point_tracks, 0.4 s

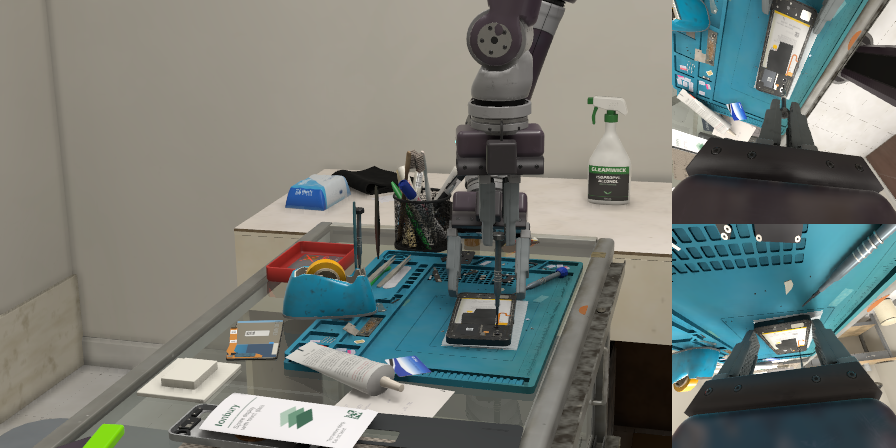R 192 80 1428, -9 93 -36, 98 2 -19, 74. L 186 10 1282, 3 96 27, 100 -1 -8, 14. Base. Camera 486, -3 -96 -26
0: (489.7, 198.7, 1.471)
1: (448.8, 284.3, 1.437)
2: (523.3, 286.7, 1.419)
10: (498.4, 128.6, 1.250)
11: (512.4, 231.7, 1.281)
12: (482.7, 232.0, 1.284)
base: (0.000, 0.000, 0.000)

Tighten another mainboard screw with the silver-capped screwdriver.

0: (489.7, 198.6, 1.470)
1: (451.3, 284.4, 1.436)
2: (520.9, 286.6, 1.419)
10: (498.7, 128.0, 1.251)
11: (502.1, 229.5, 1.289)
12: (492.1, 233.3, 1.275)
